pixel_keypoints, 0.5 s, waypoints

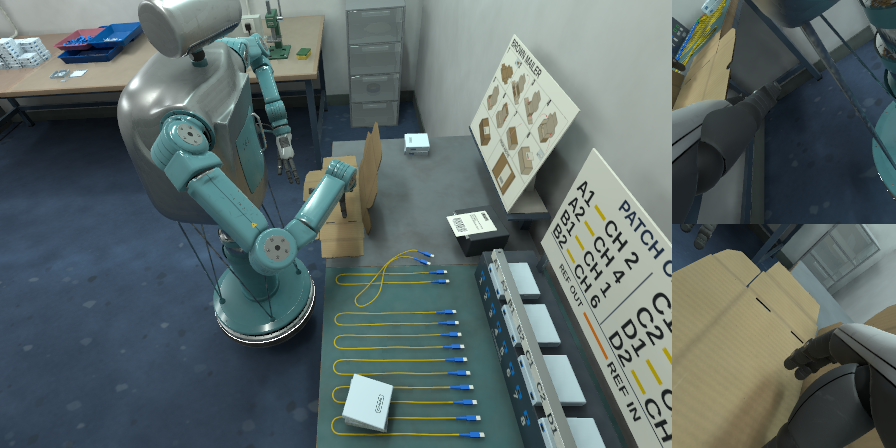R 34 -73 1135, 14 67 72, 8 -74 67, 96, tips 19 -11 124, 21 106 124, 4 107 125. L -181 -207 1374, 10 67 74, -32 -68 66, 29, tips 56 -104 74, 27 -143 97, 4 -153 102. Base. Camera 1621, -7 -68 -73

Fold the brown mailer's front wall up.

R503426513506489512509452511t496498500i500500500m500499500 L445395498450432490453439493t499500500m501500501 B500500500
